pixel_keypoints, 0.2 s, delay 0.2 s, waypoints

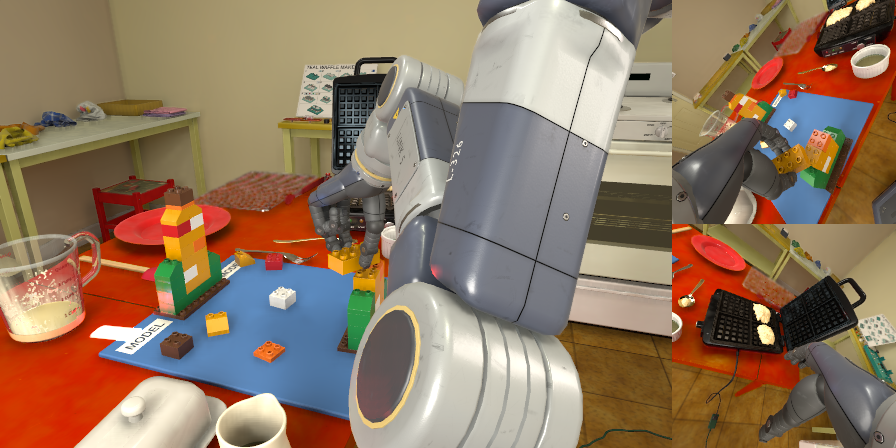R 360 -235 1088, 2 93 36, -78 -21 59, 96, tips 15 -12 123, 21 106 124, 4 106 125, -13 107 122, -28 104 102. L 24 38 631, 2 93 35, 65 26 -72, 25, tips 14 -26 124, 23 -65 126, 7 -66 125, -10 -42 56, -22 -41 51. Base. Camera 414, -2 -93 -35

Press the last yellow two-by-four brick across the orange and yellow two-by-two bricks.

R661263501681348501632343501t500500500 L532399558542527570522523537t506457479i497523491m499520490r500501500l501500500 B500500500
